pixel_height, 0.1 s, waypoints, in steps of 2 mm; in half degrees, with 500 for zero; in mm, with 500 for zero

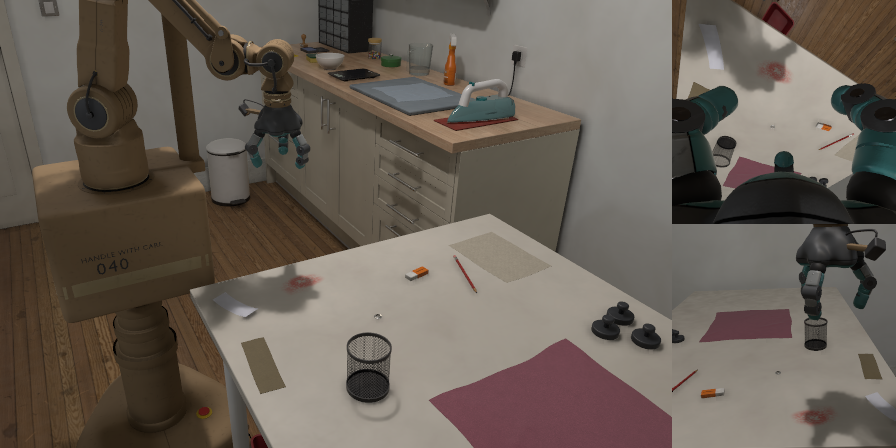R -126 466 1260, 0 100 1, 89 -1 46, 89, tips 0 -54 119, 48 28 120, -48 28 120. Camera 1575, 0 45 89, 100 0 0

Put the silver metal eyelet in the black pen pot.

R284164548499500500486t500509499i493496500m507496500
